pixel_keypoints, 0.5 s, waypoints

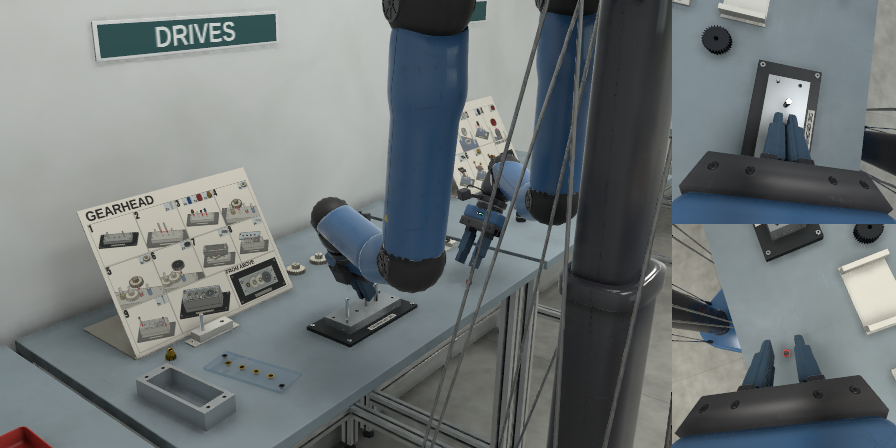R 304 83 1609, -38 92 0, -63 -26 74, 30. L 63 142 1460, 33 70 64, 76 21 -62, 7. Base. Camera 677, -1 -94 -33

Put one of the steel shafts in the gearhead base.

R650480500 L511543500536604498522597503 B500500500
